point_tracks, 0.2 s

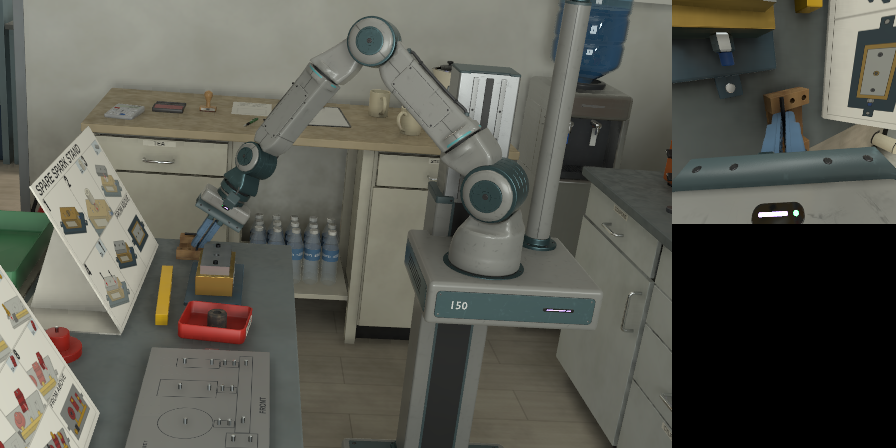R -299 41 1889, -58 79 21, -81 -53 -26, 4. Base. Camera 734, 9 -94 -34
0: (228.3, 198.2, 1.863)
1: (202.5, 244.6, 1.892)
2: (193.2, 238.8, 1.886)
base: (0.000, 0.000, 0.000)

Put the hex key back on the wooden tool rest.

0: (228.2, 198.2, 1.863)
1: (204.4, 245.8, 1.893)
2: (191.1, 237.7, 1.884)
